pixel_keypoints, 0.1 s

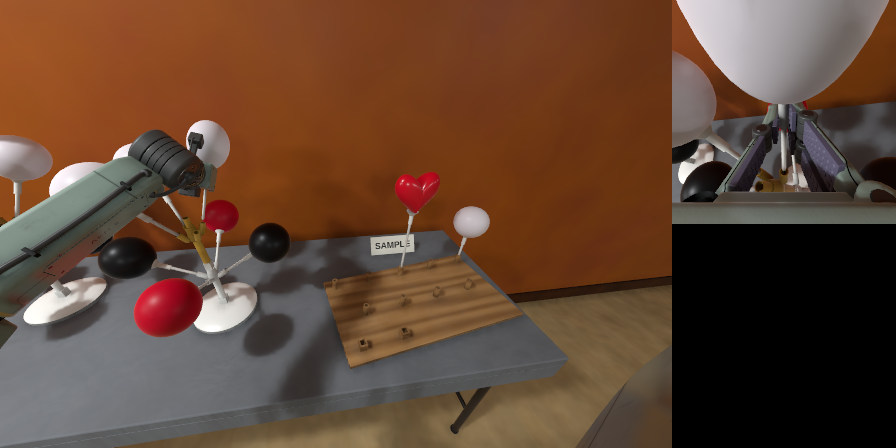R -341 -111 590, -29 -4 95, 94 14 30, 8. Base. Camera 639, 0 -85 -52

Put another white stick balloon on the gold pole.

R356426501366436503375439499 B500500500
